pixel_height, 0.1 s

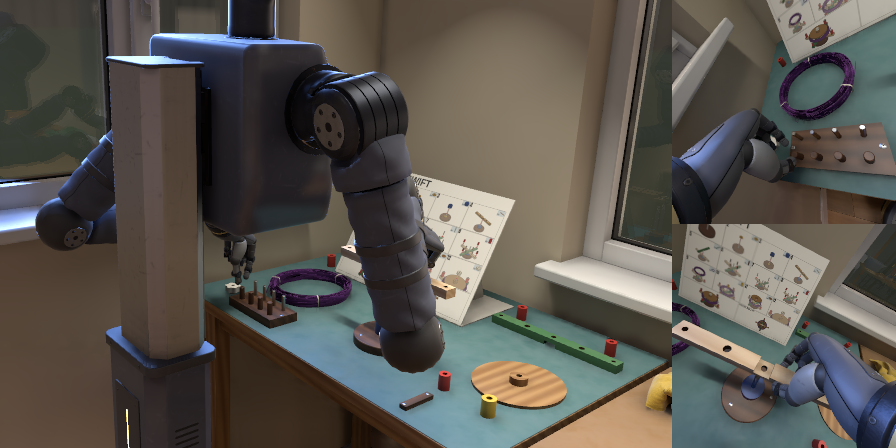R 156 493 1370, -18 96 21, 77 1 64, 11, tips 15 29 124, 15 64 125, 7 45 62, -10 42 56, -22 42 51. L -187 585 1553, 0 100 0, -37 0 -93, 10, tips 15 -29 124, 15 -64 126, 6 -44 75, -10 -40 67, -21 -39 60. Base. Camera 658, 1 28 96, 100 -4 0

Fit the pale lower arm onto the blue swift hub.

R401273158500500501489t502521493i503480493m500500500r500500501l500500500 L241275073500500500501t499500500i500499500m500500500r499500500l500500500 B500500500
